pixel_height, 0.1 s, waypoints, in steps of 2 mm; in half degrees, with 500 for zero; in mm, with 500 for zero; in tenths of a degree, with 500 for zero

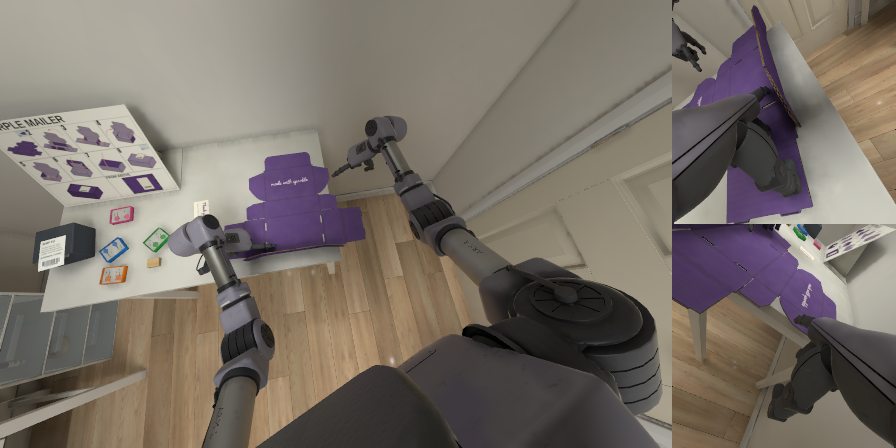R 86 765 469, 9 100 1, -99 9 -10, 60, tips 16 17 109, 30 143 97, 5 40 64, -11 38 59, -27 36 54. L -325 789 156, -18 98 -6, -93 -19 -33, 63, tips 17 -18 107, 31 -150 87, 5 -40 64, -11 -37 58, -27 -36 54. Base. Camera 1583, 0 95 32, 100 0 0

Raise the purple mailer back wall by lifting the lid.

R358173404500501501499t499501500i500500500m500500500r500501501l500500500 L246254391498498505485t499500501i499511514m500499500r500499501l500500500 B500499501
